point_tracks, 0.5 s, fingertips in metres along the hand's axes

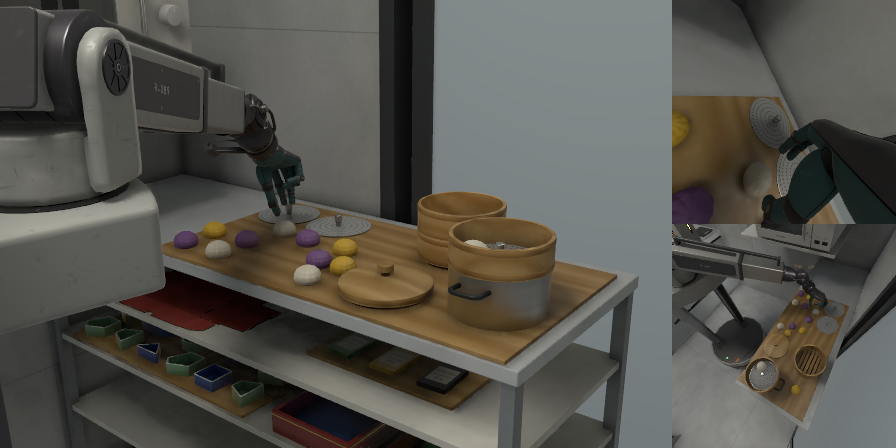R -109 -41 1590, 23 94 25, 25 -31 92, 57, tips 15 11 122, 24 84 123, 6 84 123, -9 31 78, -18 32 71. Base. Camera 523, -2 -95 -31
0: (265.8, 145.5, 1.560)
1: (274.8, 208.2, 1.554)
2: (286.9, 197.4, 1.625)
3 thumb: (0.015, 0.011, 0.122)
4 index: (0.024, 0.084, 0.123)
5 middle: (0.006, 0.084, 0.123)
6 ring: (-0.009, 0.031, 0.078)
7 little: (-0.018, 0.032, 0.071)
base: (0.000, 0.000, 0.000)

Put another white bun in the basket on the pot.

0: (266.8, 158.4, 1.567)
1: (275.8, 220.9, 1.561)
2: (287.8, 209.5, 1.633)
6 ring: (-0.009, 0.031, 0.077)
